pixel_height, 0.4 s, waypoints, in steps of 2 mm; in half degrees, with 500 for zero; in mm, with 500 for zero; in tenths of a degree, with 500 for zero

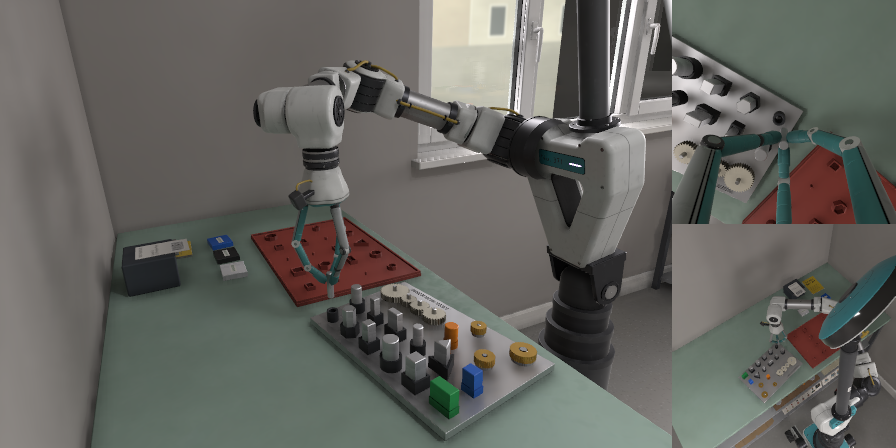R -31 365 726, 1 100 1, -54 -1 84, 7, tips 0 -10 199, 8 5 199, -9 5 199. Base. Camera 1301, -2 34 94, 100 5 0

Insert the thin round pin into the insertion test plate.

R330285462499500501493t500508498i490495496m510494496 B500500500
